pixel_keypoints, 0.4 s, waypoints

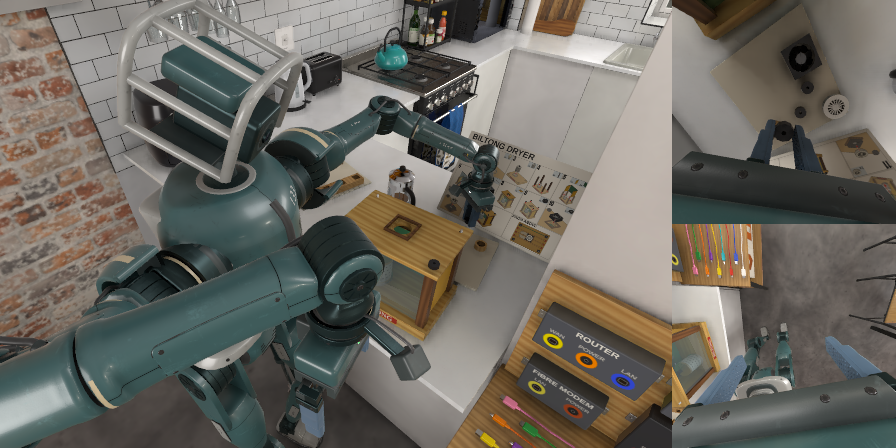R 5 190 488, 0 76 65, -46 58 -67, 110. L 398 -13 1199, 0 76 65, -22 -63 74, 25. Base. Camera 899, 0 -76 -65

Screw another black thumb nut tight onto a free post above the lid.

R503642500 L640432415626481417636491425
